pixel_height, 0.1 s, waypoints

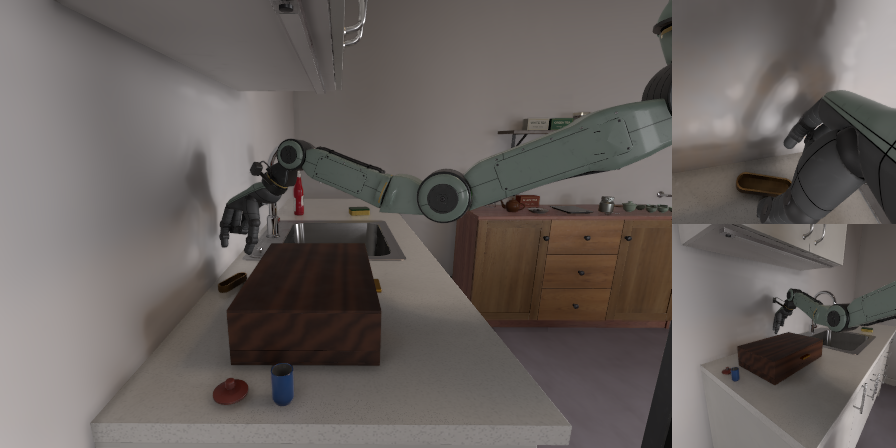R -243 244 818, -18 95 -25, -80 1 60, 46, tips 20 13 149, 19 103 150, 8 52 89, -14 48 80. Base. Camera 354, 0 23 97, 100 0 0

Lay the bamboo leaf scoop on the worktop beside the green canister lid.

R233260065500499500493t500505500i500493500m500500500r500500499 B500500500
